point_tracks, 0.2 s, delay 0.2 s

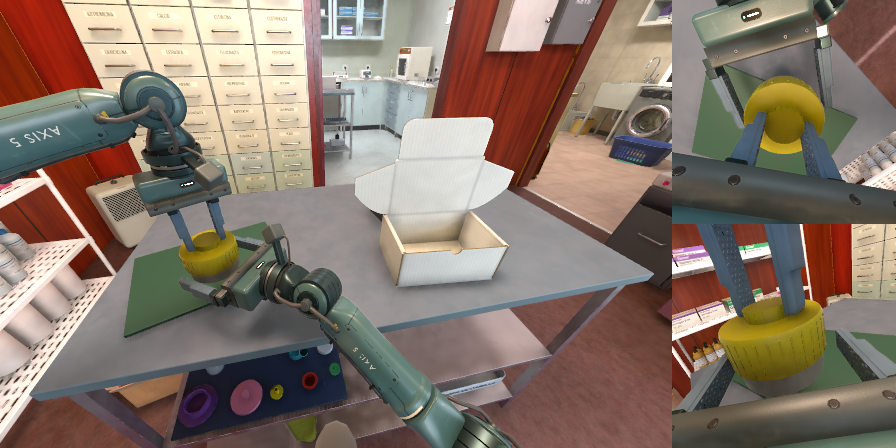R -220 68 447, -92 -18 34, 38 -53 76, 110. L -222 22 413, -1 83 56, -77 36 -53, 39. Base. Head 0 34. Camera 406, 0 -82 -57
0: (269.4, 276.9, 0.406)
1: (184.6, 285.9, 0.398)
2: (239.1, 239.8, 0.496)
10: (178.8, 168.6, 0.346)
11: (184.9, 243.1, 0.398)
12: (221.8, 229.6, 0.429)
base: (0.000, 0.000, 0.000)
head: (0.000, 0.600)

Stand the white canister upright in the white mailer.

0: (296.9, 284.4, 0.388)
1: (209.0, 294.1, 0.380)
2: (260.4, 244.6, 0.479)
10: (178.6, 168.1, 0.345)
11: (197.4, 238.1, 0.407)
12: (210.3, 233.4, 0.418)
